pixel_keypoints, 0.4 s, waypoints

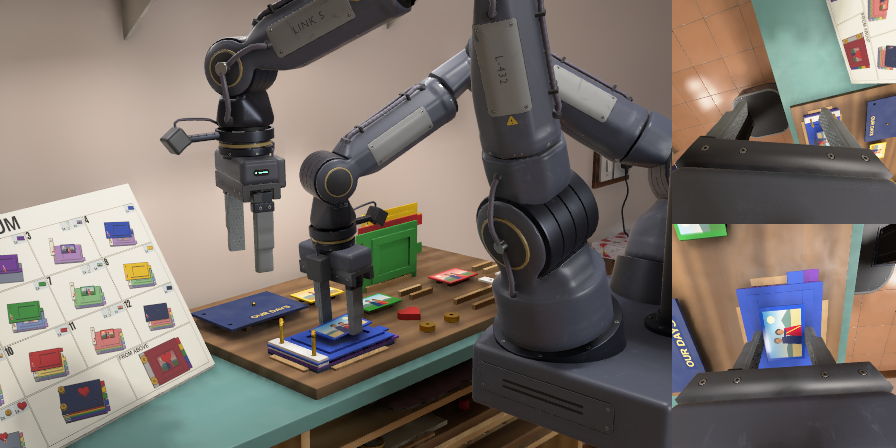R 6 145 1349, 8 95 30, 70 16 -70, 54. L -106 33 1097, 2 97 24, -40 -21 89, 96. Base. Camera 519, -2 -97 -24

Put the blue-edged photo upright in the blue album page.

R496534501487638498517654504 L409394500 B500500500
